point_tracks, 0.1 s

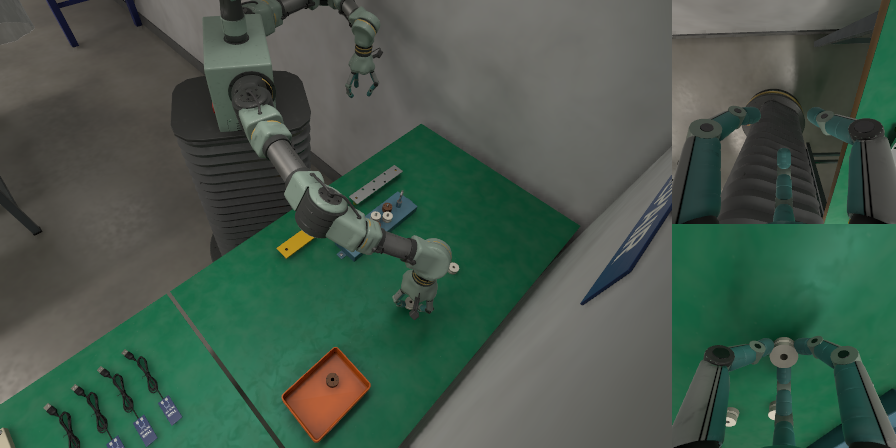R 210 218 1034, -5 59 81, -68 -61 41, 26, tips 0 -21 146, 18 11 146, -18 10 146. L 88 -508 1405, -5 58 81, 95 28 -15, 61, tips 0 38 146, 33 -19 146, -33 -19 147. Base. Camera 1787, 4 -58 -81
0: (419.8, 281.0, 0.937)
1: (416.2, 306.5, 1.025)
2: (403.7, 295.0, 1.043)
3: (0.000, -0.021, 0.146)
4: (0.018, 0.011, 0.146)
5: (-0.018, 0.010, 0.146)
10: (361.3, 59.7, 1.308)
11: (368.3, 91.8, 1.399)
12: (347.9, 87.0, 1.411)
13: (0.000, 0.038, 0.146)
14: (0.033, -0.019, 0.146)
15: (-0.033, -0.019, 0.147)
base: (0.000, 0.000, 0.000)

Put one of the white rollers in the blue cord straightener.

0: (421.3, 264.9, 0.899)
1: (415.3, 290.9, 0.990)
2: (406.5, 283.0, 1.003)
3: (0.000, -0.014, 0.143)
4: (0.008, 0.004, 0.141)
5: (-0.008, 0.005, 0.141)
10: (361.2, 59.6, 1.308)
11: (368.3, 91.8, 1.399)
12: (347.8, 86.9, 1.411)
13: (0.000, 0.039, 0.146)
14: (0.034, -0.019, 0.146)
15: (-0.033, -0.020, 0.147)
